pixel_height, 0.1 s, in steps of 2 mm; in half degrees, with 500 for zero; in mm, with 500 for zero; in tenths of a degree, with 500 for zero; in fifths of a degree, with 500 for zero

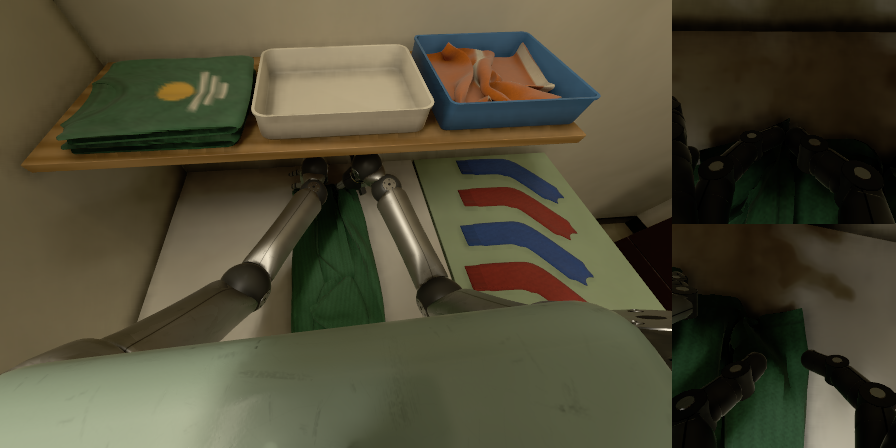R 53 635 546, -11 87 48, 94 -6 33, 26, tips 0 -23 145, 23 102 129, 0 21 146, -23 102 129. L -84 670 592, -10 83 55, 99 9 5, 0, tips 0 10 146, 23 -85 143, 0 -7 148, -23 -77 145. Base. Head -6 59. Camera 1458, 0 86 52, 100 0 0

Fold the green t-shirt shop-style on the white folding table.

R350184411500500500501t500500500i500500500m500500500r500500500 L314181390500500500500t500465476i500497497m500548459r500500500 B500500500
